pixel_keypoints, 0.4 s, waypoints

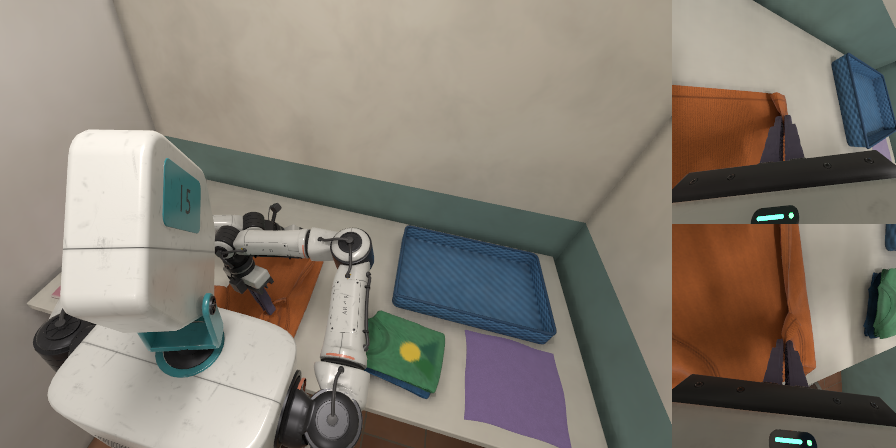R -189 237 936, 26 75 60, 79 19 -58, 5. L -73 98 1121, 62 37 69, 78 -29 -55, 4. Base. Camera 887, 7 -72 -69

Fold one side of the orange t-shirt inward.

R408586520423624520430630513 L448526509479541501472545507
